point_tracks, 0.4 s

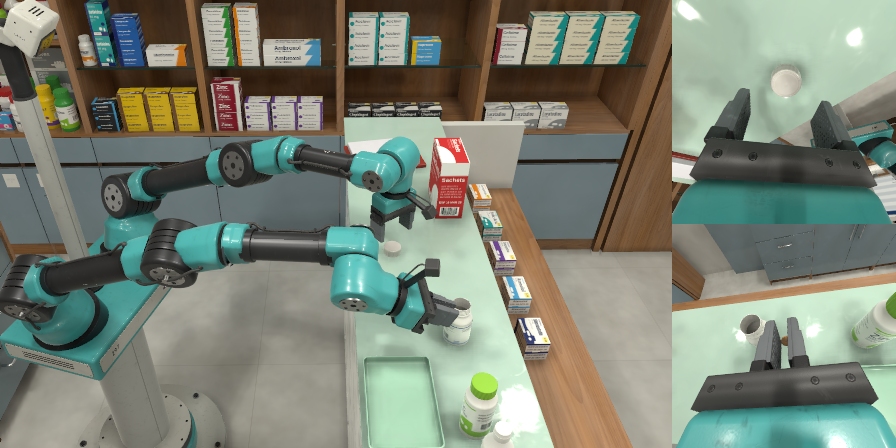R 204 163 1068, 90 30 31, 7 59 -80, 12. L 133 10 1388, 0 81 59, -81 35 -47, 76. Camera 903, 0 -80 -60
0: (388.8, 294.5, 1.031)
1: (444.0, 305.8, 1.080)
2: (447.9, 318.3, 1.055)
10: (394.0, 184.6, 1.316)
11: (375.3, 234.2, 1.365)
12: (406.0, 220.1, 1.410)

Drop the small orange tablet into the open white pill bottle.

0: (395.5, 285.2, 1.057)
1: (451.0, 295.5, 1.101)
2: (454.5, 306.5, 1.078)
10: (394.0, 184.6, 1.316)
11: (375.3, 234.2, 1.365)
12: (406.0, 220.2, 1.410)
